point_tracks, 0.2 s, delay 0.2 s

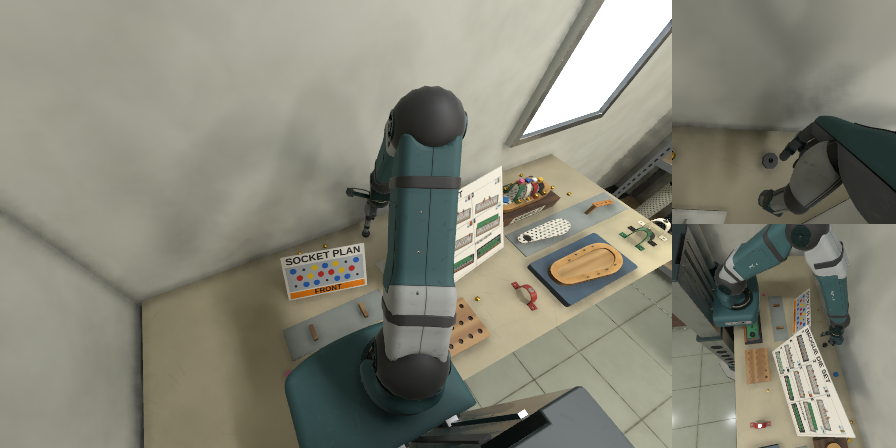R 106 2 933, -16 85 50, 22 -46 86, 30, tips 15 14 125, 16 75 126, 6 43 74. Base. Head -23 52. Camera 1621, 0 -62 -79
0: (374.7, 191.2, 0.873)
1: (365.5, 227.1, 0.911)
2: (367.4, 220.2, 0.954)
3: (0.015, 0.014, 0.125)
4: (0.016, 0.075, 0.126)
5: (0.006, 0.043, 0.074)
base: (0.000, 0.000, 0.000)
head: (-0.395, 0.907)

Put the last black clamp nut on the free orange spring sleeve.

0: (372.5, 193.0, 0.871)
1: (366.3, 226.6, 0.929)
2: (366.9, 218.9, 0.963)
3: (0.015, 0.021, 0.124)
4: (0.016, 0.069, 0.125)
5: (0.006, 0.043, 0.073)
head: (-0.393, 0.908)
